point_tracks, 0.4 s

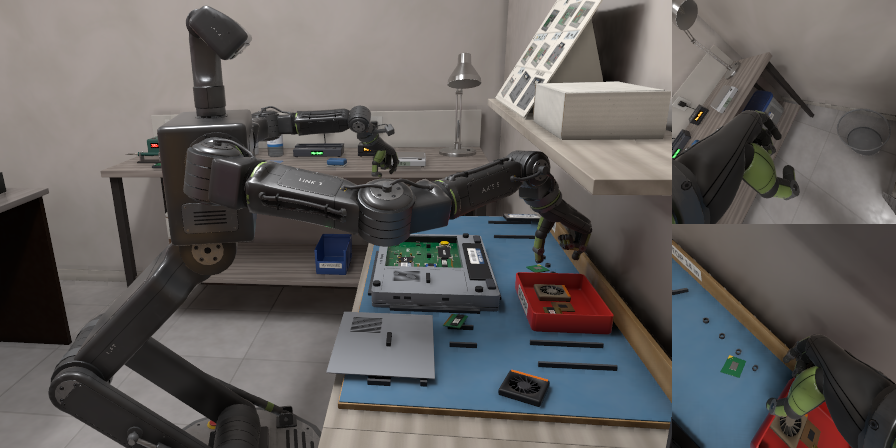R 447 63 1097, 1 90 43, 99 -6 12, 41, tips 15 8 124, 15 85 125, 6 43 74, -10 41 66, -22 39 60. L 160 -154 1771, 3 95 31, -69 24 -68, 27, tips 16 -17 107, 17 -76 108, 6 -43 74, -10 -40 66, -21 -39 59. Base. Camera 485, -3 -95 -31
0: (567.9, 199.4, 1.045)
1: (543.0, 255.5, 1.093)
2: (571.7, 253.3, 1.100)
3: (0.015, 0.008, 0.124)
4: (0.015, 0.085, 0.125)
5: (0.006, 0.043, 0.074)
6: (-0.010, 0.041, 0.066)
7: (-0.022, 0.039, 0.060)
10: (384.2, 138.8, 1.735)
11: (379.7, 177.0, 1.755)
12: (388.8, 174.3, 1.788)
13: (0.016, -0.017, 0.107)
14: (0.017, -0.076, 0.108)
15: (0.006, -0.043, 0.074)
16: (-0.010, -0.040, 0.066)
17: (-0.021, -0.039, 0.059)
base: (0.000, 0.000, 0.000)

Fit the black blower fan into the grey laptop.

0: (562.5, 209.8, 0.979)
1: (538.4, 271.0, 1.020)
2: (565.8, 266.1, 1.036)
3: (0.015, 0.009, 0.124)
7: (-0.021, 0.039, 0.059)
10: (384.2, 138.7, 1.734)
11: (379.7, 177.0, 1.755)
12: (388.8, 174.3, 1.787)
15: (0.006, -0.044, 0.074)
16: (-0.010, -0.041, 0.066)
17: (-0.022, -0.039, 0.059)
